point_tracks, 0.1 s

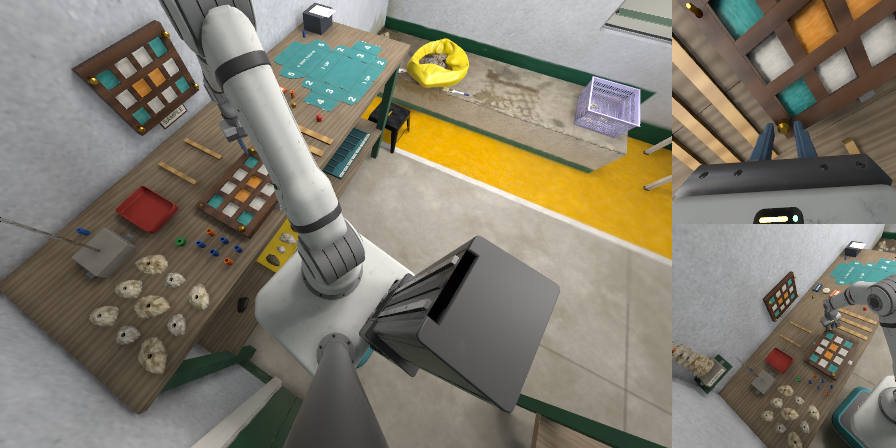R -306 -273 803, 0 41 91, -86 47 -21, 28. Base. Camera 1486, 0 -41 -91
0: (236.2, 118.8, 0.693)
1: (255.8, 144.2, 0.808)
2: (243.3, 149.4, 0.798)
base: (0.000, 0.000, 0.000)

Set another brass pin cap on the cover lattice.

0: (236.3, 118.1, 0.692)
1: (256.0, 143.6, 0.807)
2: (243.5, 148.8, 0.797)
base: (0.000, 0.000, 0.001)
